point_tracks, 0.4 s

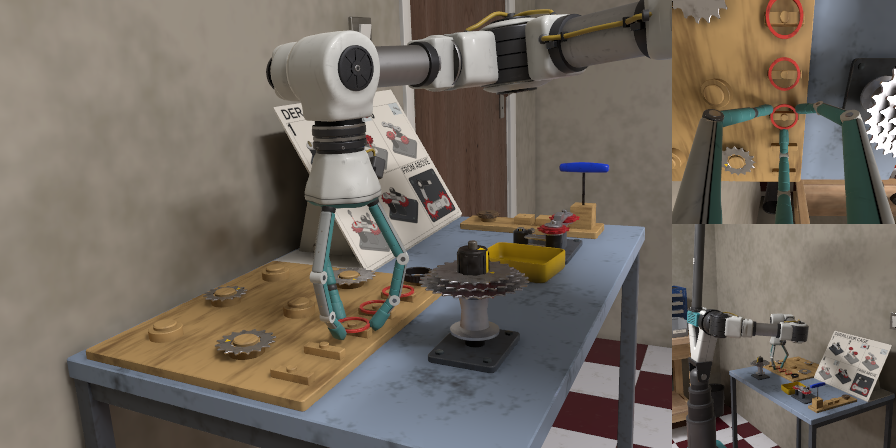R 18 115 786, 7 97 23, 49 17 -86, 39, tips 0 -26 199, 23 13 199, -22 13 199. Camera 322, -7 -97 -23
0: (344.0, 221.7, 0.758)
1: (337.9, 313.4, 0.811)
2: (363.6, 328.3, 0.760)
3: (0.000, -0.026, 0.199)
4: (0.023, 0.013, 0.199)
5: (-0.022, 0.013, 0.199)

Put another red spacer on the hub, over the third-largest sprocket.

0: (347.3, 208.6, 0.753)
1: (340.6, 302.7, 0.801)
2: (360.0, 314.3, 0.763)
3: (0.000, -0.021, 0.198)
4: (0.017, 0.010, 0.197)
5: (-0.017, 0.010, 0.198)
